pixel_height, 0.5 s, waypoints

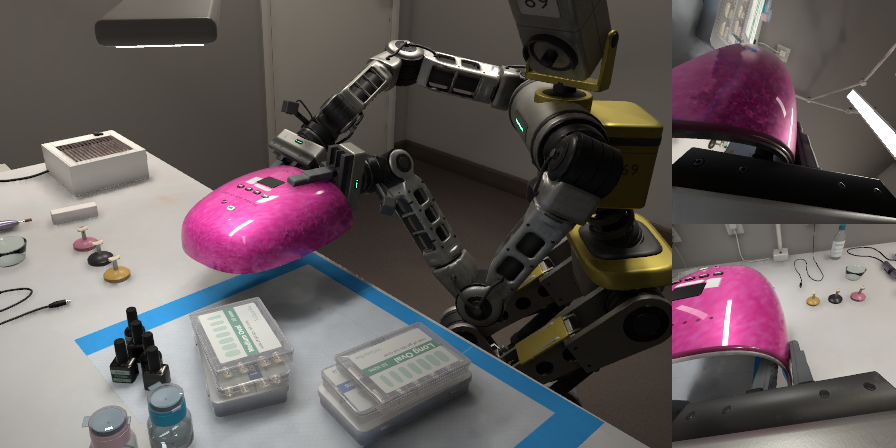R -129 447 1047, -64 52 -56, -70 -10 71, 18. L -65 395 931, -80 -6 -60, 12 -99 -7, 19. Camera 576, 0 44 90, 100 0 0

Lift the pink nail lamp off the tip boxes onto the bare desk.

R239191067499536499482 L239192121500538503481
